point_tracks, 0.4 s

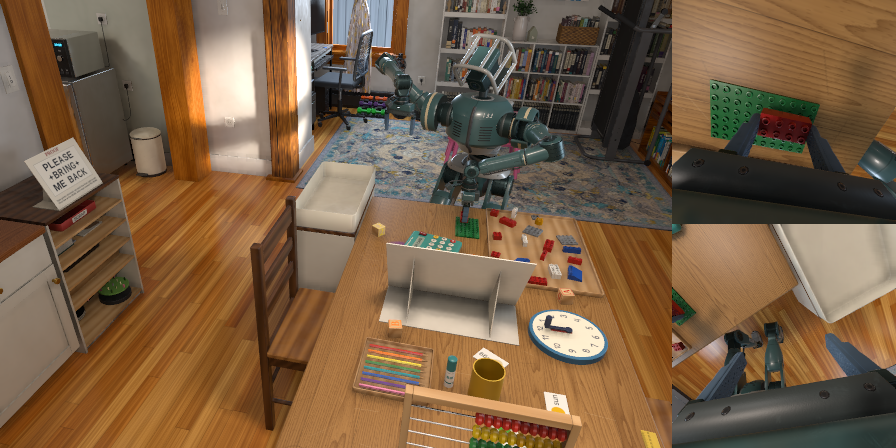R 279 -418 2189, -1 87 49, -85 -27 46, 110. L 541 -37 2074, -1 87 49, 22 -48 85, 62. Base. Camera 1768, 1 -87 -49
0: (400.0, 102.0, 2.130)
1: (411.3, 131.5, 2.159)
2: (384.8, 126.1, 2.219)
10: (467.7, 188.4, 2.015)
11: (463.7, 209.8, 2.109)
12: (463.8, 218.9, 2.039)
base: (0.000, 0.000, 0.000)

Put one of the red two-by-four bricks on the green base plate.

10: (467.5, 189.0, 2.016)
11: (463.4, 210.8, 2.106)
12: (463.5, 218.8, 2.045)
